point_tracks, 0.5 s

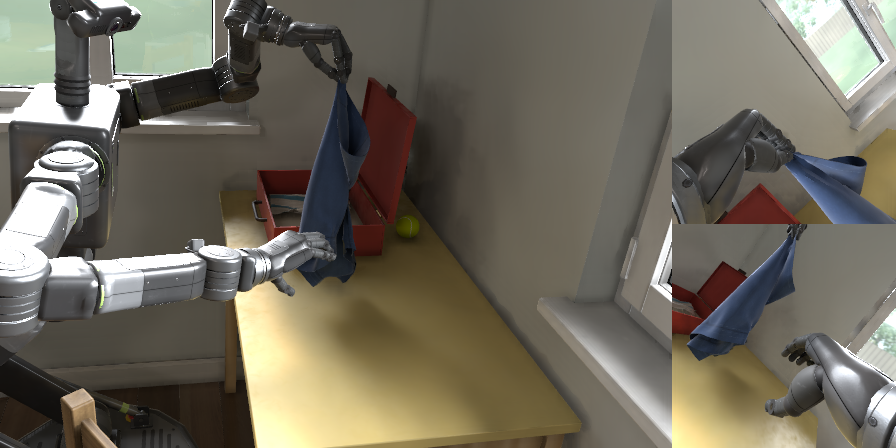R -59 85 1208, 39 50 78, 57 -79 22, 73, tips 15 3 124, 21 91 125, 4 91 125, -13 91 122, -28 92 108. L 12 -292 1311, 51 78 36, -86 42 30, 0, tips 15 -42 124, 24 -48 125, 5 -48 126, -13 -47 122, -28 -49 109. Base. Camera 818, 8 -90 -43
0: (272.4, 237.9, 1.115)
1: (287.8, 290.2, 1.197)
2: (317.5, 249.1, 1.218)
3: (0.015, 0.003, 0.124)
4: (0.021, 0.091, 0.125)
5: (0.004, 0.091, 0.125)
6: (-0.013, 0.091, 0.122)
7: (-0.028, 0.092, 0.108)
10: (309.4, 21.4, 1.269)
11: (336.7, 78.0, 1.314)
12: (345.4, 73.1, 1.308)
13: (0.015, -0.042, 0.124)
14: (0.024, -0.048, 0.125)
15: (0.005, -0.048, 0.126)
16: (-0.013, -0.047, 0.122)
17: (-0.028, -0.049, 0.109)
base: (0.000, 0.000, 0.000)

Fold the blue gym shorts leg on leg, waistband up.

0: (284.8, 236.5, 1.119)
1: (286.0, 289.5, 1.205)
2: (324.2, 248.3, 1.230)
3: (0.015, -0.003, 0.124)
4: (0.021, 0.097, 0.125)
5: (0.004, 0.098, 0.125)
6: (-0.013, 0.098, 0.122)
7: (-0.028, 0.099, 0.105)
10: (309.4, 21.3, 1.268)
11: (336.8, 77.9, 1.314)
12: (345.5, 72.9, 1.308)
13: (0.018, -0.068, 0.113)
14: (0.019, -0.033, 0.118)
15: (0.005, -0.040, 0.122)
16: (-0.013, -0.048, 0.122)
